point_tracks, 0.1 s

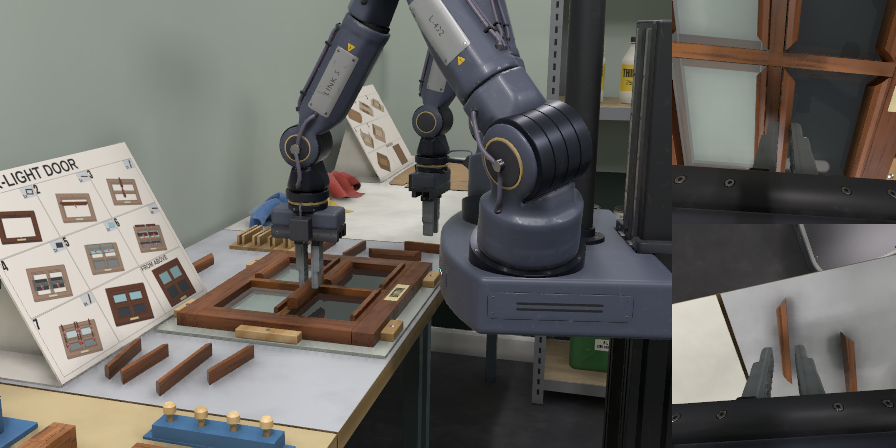R 196 9 1776, 0 98 22, -42 20 -88, 22. L -41 90 1394, 2 96 27, 95 7 -31, 11. Base. Camera 460, -1 -97 -22
0: (430.9, 170.0, 1.750)
1: (433.0, 225.3, 1.795)
2: (426.4, 229.5, 1.758)
10: (307.6, 206.8, 1.362)
11: (318.4, 279.2, 1.389)
12: (300.6, 277.5, 1.399)
base: (0.000, 0.000, 0.000)

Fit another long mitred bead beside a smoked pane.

0: (430.8, 170.0, 1.750)
1: (433.0, 225.3, 1.795)
2: (426.4, 229.5, 1.758)
10: (307.1, 209.2, 1.364)
11: (314.9, 281.1, 1.393)
12: (303.3, 280.0, 1.399)
